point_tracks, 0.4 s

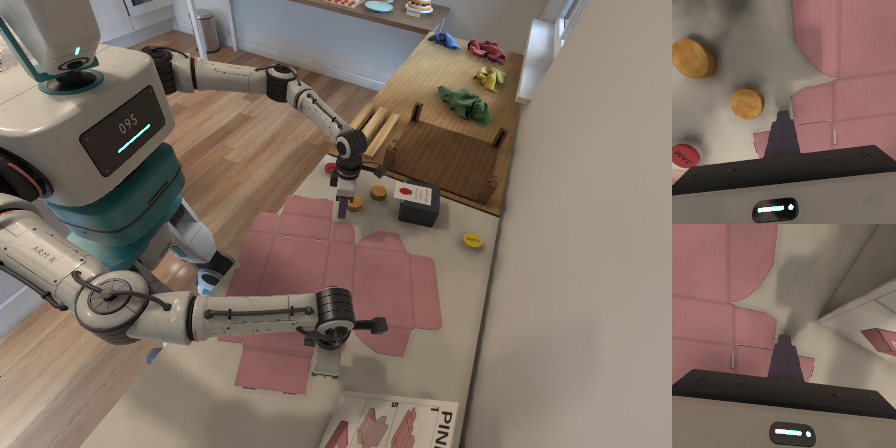R -24 299 684, -8 63 77, -10 76 -64, 0. L 19 -32 963, -8 64 77, -10 76 -64, 0. Base. Camera 740, 8 -64 -77
0: (327.5, 340.1, 0.592)
1: (324.7, 354.0, 0.691)
2: (323.6, 363.5, 0.678)
10: (345.0, 184.3, 0.871)
11: (340.7, 215.0, 0.956)
12: (341.2, 210.3, 0.969)
base: (0.000, 0.000, 0.000)

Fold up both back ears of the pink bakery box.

0: (327.4, 338.6, 0.605)
1: (324.8, 352.4, 0.704)
2: (323.7, 361.8, 0.691)
10: (344.3, 189.2, 0.873)
11: (340.2, 219.4, 0.959)
12: (340.7, 214.6, 0.971)
base: (0.000, 0.000, -0.001)
